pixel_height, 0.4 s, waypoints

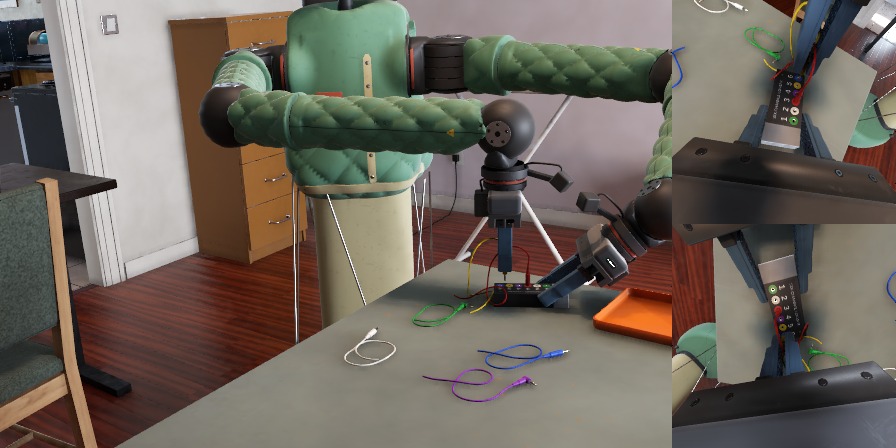R 232 418 1122, 0 100 0, -21 0 -98, 6. L 292 459 1097, -77 61 17, 21 0 98, 45. Camera 479, -2 29 96, 100 7 0

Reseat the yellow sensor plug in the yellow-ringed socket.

R508268051500500500494 L546292015500500500490
